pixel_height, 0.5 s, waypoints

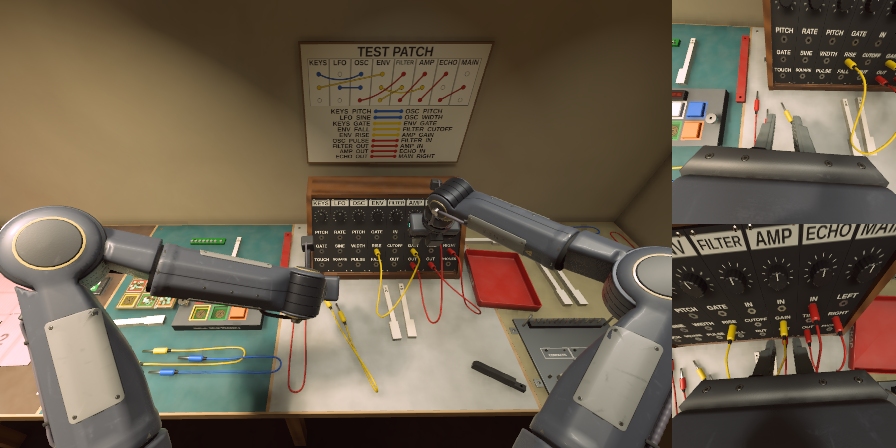R 228 574 565, 0 92 38, 100 0 1, 24. L -45 583 433, 4 76 64, 100 0 -7, 24. Base. Head 0 42. Camera 746, 0 67 74, 100 0 0

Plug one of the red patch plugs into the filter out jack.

R441270215519481503500 L293298045524485499500 E499500
